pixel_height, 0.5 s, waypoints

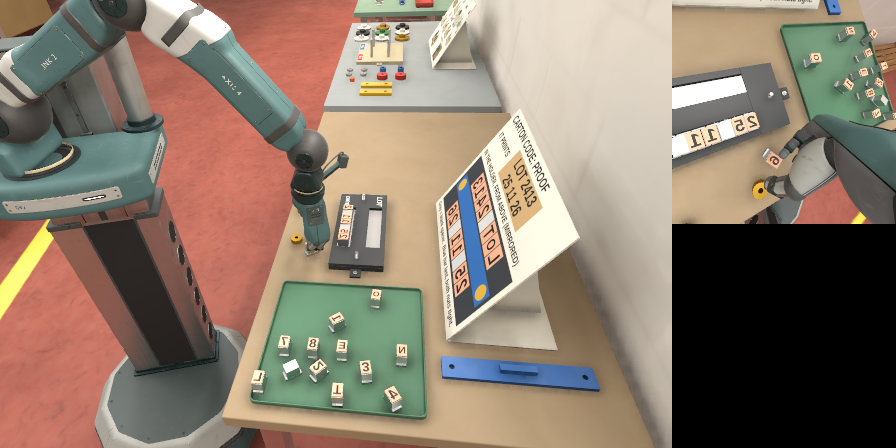R -88 613 714, -28 77 57, 24 63 -74, 19, tips 15 23 125, 15 70 125, 7 44 74. Base. Camera 671, -3 63 77, 100 5 0

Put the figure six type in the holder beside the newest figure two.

R309234054494432470499t500500500i500500500m500500500 B500500500
